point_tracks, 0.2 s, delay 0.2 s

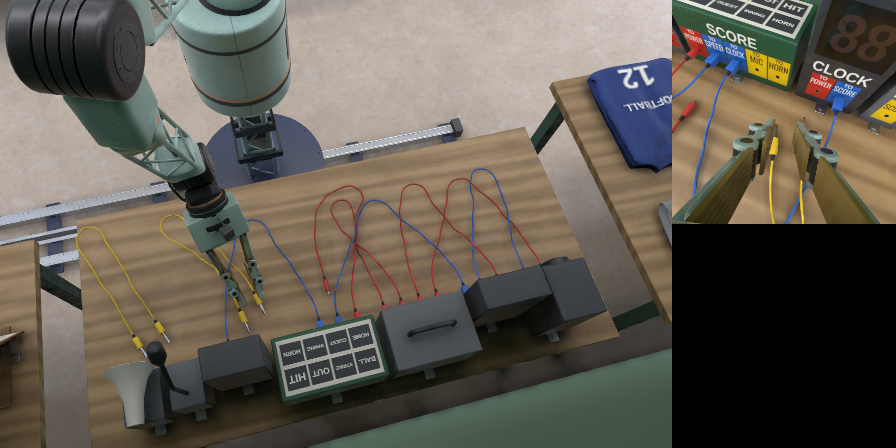R -209 161 1247, 28 83 49, -88 42 -22, 29. Base. Camera 1302, 2 -38 -92
0: (228.9, 250.1, 1.189)
1: (257.0, 285.6, 1.253)
2: (238.4, 294.8, 1.242)
base: (0.000, 0.000, 0.000)

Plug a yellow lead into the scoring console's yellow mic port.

0: (230.6, 247.5, 1.200)
1: (259.8, 281.6, 1.266)
2: (241.7, 291.3, 1.255)
